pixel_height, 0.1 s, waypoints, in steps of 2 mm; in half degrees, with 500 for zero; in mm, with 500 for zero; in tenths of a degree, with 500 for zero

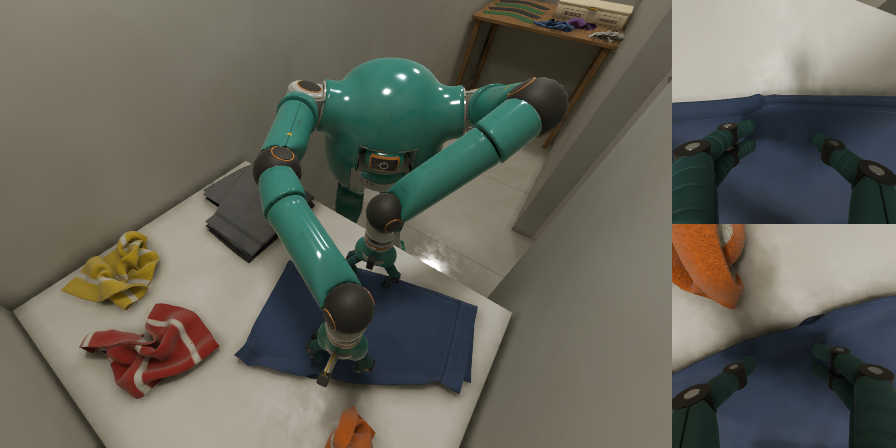R 19 647 194, -3 100 0, -92 -3 39, 60, tips 0 -39 146, 12 38 147, -12 38 147. L 93 645 382, -3 100 1, 92 3 -39, 61, tips 0 39 146, 12 -39 147, -12 -39 147. Base. Camera 1490, 2 76 65, 100 -2 0

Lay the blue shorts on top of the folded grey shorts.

R338362411499500500499t500499500i500500500m500501500 L367281413500501500499t500500500i500500500m500500500 B500500500
